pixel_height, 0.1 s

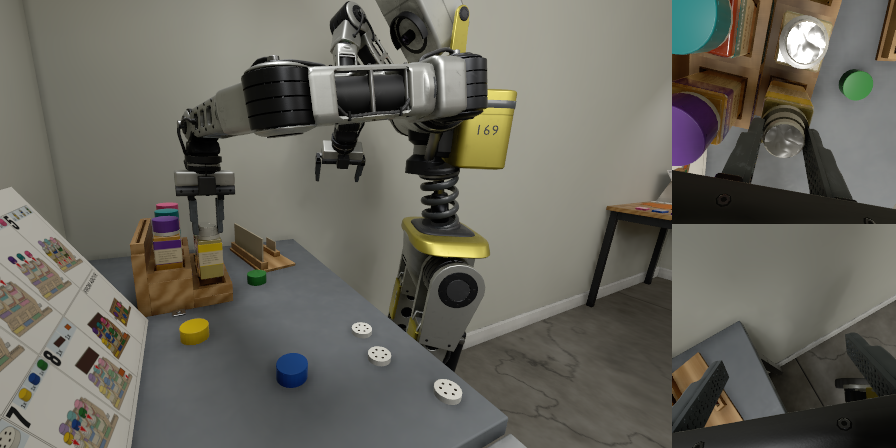R 8 91 938, -9 76 64, 99 0 15, 110. L -268 181 634, 0 100 0, 88 0 47, 37. Base. Camera 344, 1 25 97, 100 -4 0

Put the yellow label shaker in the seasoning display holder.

R336176253 L207228159500502499463 B500500500
